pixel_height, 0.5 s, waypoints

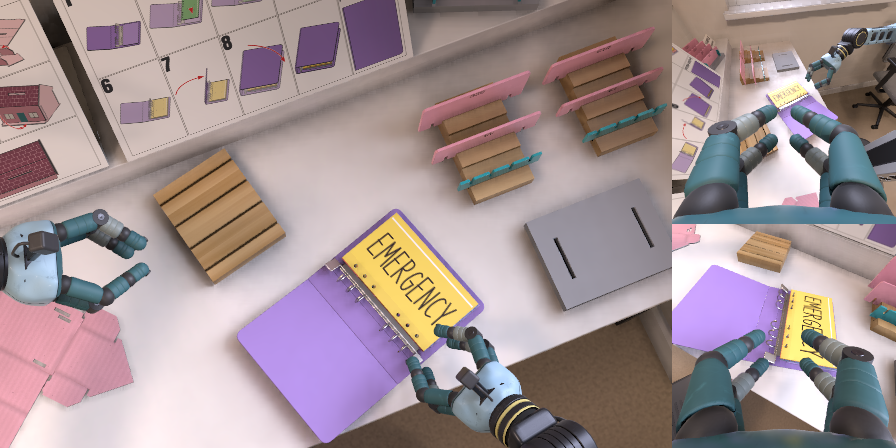R 136 1234 164, -55 58 60, 65 -15 74, 37, tips 18 -27 131, 19 26 131, -19 26 132, -19 -26 132. L -216 1005 233, 84 52 14, 15 3 -99, 13, tips 18 14 131, 19 -15 131, -19 -15 131, -19 14 131. Base. Camera 1310, 1 96 26, 100 -1 0

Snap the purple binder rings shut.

R423349062500501500514t500494500i500508500m500508500r500492500 L128260305500500500499t500499499i500500499m500500500r500500500 B500500500
